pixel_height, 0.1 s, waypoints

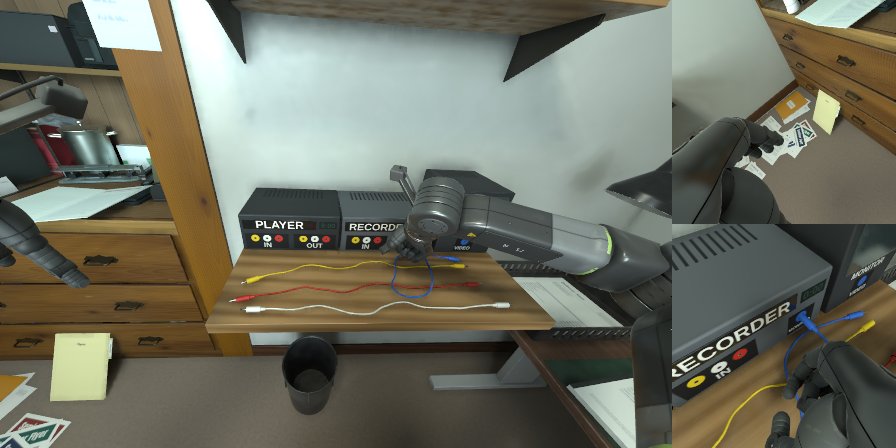R 145 331 432, -48 84 25, 76 26 59, 5, tips 18 32 106, 18 62 108, 7 43 74, -10 41 66, -22 39 60. L -344 202 198, 3 98 17, 98 0 -18, 96, tips 15 12 123, 21 -106 124, 4 -106 125, -13 -107 122, -28 -104 102. Base. Head -20 22. Camera 406, 3 51 86, 100 -6 0

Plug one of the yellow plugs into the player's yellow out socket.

R367253076504472496501t500500500i500501500m500500500r500500500l500500499 L034269205500500498500m500500500 B500500501
